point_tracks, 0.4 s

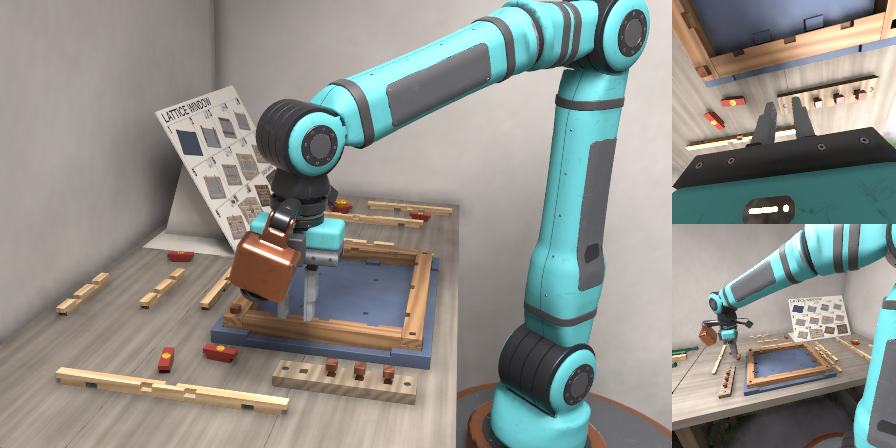R -51 110 847, -4 94 33, 98 9 -15, 23. Camera 1264, 4 -95 -32
0: (297.2, 220.1, 0.808)
1: (279.0, 306.2, 0.851)
2: (311.4, 309.9, 0.844)

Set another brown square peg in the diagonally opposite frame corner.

0: (334.3, 249.6, 0.778)
1: (311.9, 337.6, 0.820)
2: (349.9, 342.0, 0.813)
